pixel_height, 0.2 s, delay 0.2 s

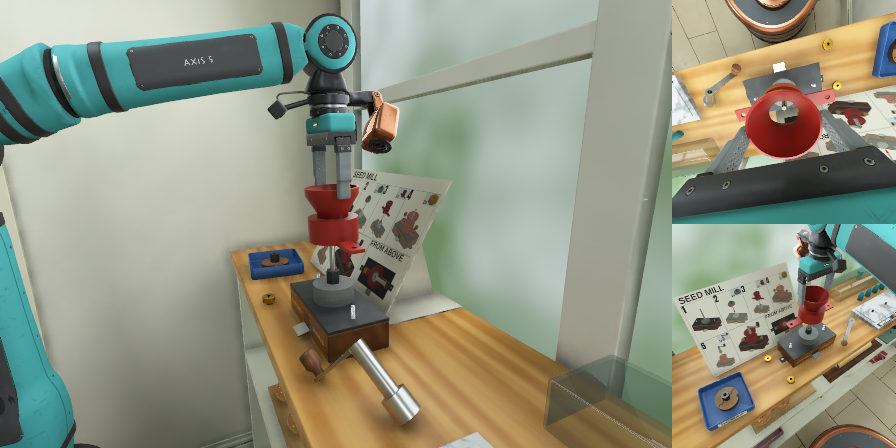R -10 72 608, 0 100 0, -39 0 92, 96. Camera 334, -1 22 98, 100 3 0

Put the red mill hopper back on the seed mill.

R330227190500500500484
